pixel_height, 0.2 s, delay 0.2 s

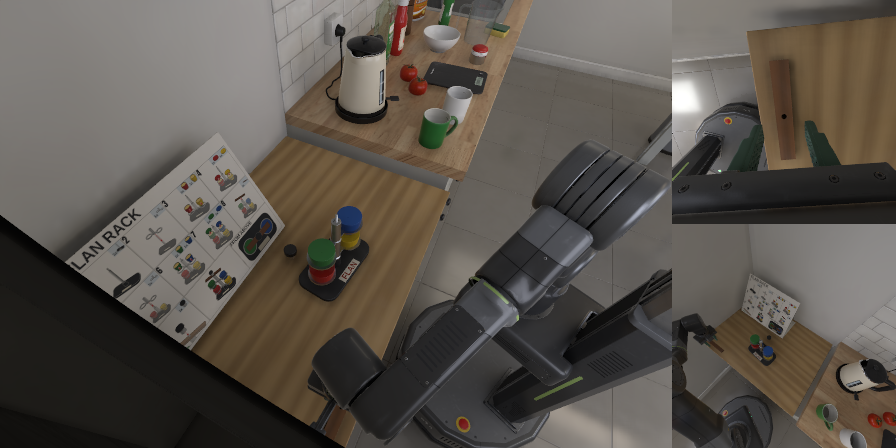R 22 698 138, 0 100 0, -89 0 45, 46. Camera 757, 1 78 62, 100 -2 0

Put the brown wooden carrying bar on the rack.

R341402041500500500500
